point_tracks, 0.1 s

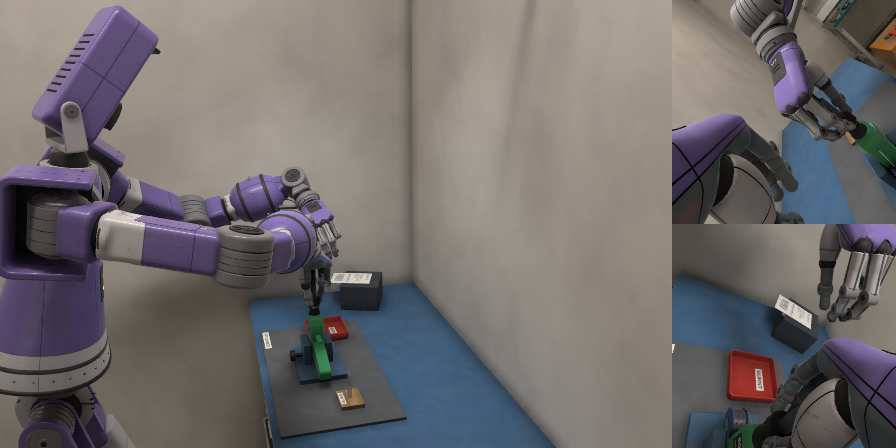R -53 173 1466, 4 96 29, 32 -28 91, 19, tips 16 30 124, 24 63 125, 6 64 125, -10 41 58. L -16 72 1586, 41 91 8, -23 2 97, 18, tips 15 -30 125, 24 -63 125, 6 -63 125, -10 -40 66. Base. Camera 771, -4 -95 -29
0: (309.4, 248.7, 1.432)
1: (309.3, 301.0, 1.448)
2: (315.1, 294.4, 1.483)
3: (0.016, 0.030, 0.124)
4: (0.024, 0.063, 0.125)
5: (0.006, 0.064, 0.125)
6: (-0.010, 0.041, 0.058)
10: (309.0, 208.1, 1.577)
11: (327.1, 251.5, 1.604)
12: (330.4, 251.9, 1.567)
13: (0.015, -0.030, 0.125)
14: (0.024, -0.063, 0.125)
15: (0.006, -0.063, 0.125)
16: (-0.010, -0.040, 0.066)
base: (0.000, 0.000, 0.000)

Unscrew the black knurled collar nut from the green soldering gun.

0: (310.0, 248.3, 1.430)
1: (313.0, 299.3, 1.454)
2: (313.1, 295.1, 1.477)
3: (0.015, 0.052, 0.116)
4: (0.022, 0.052, 0.122)
5: (0.005, 0.052, 0.120)
6: (-0.010, 0.042, 0.057)
10: (309.1, 208.1, 1.577)
11: (327.2, 251.6, 1.604)
12: (330.5, 251.9, 1.567)
14: (0.024, -0.063, 0.126)
15: (0.006, -0.064, 0.125)
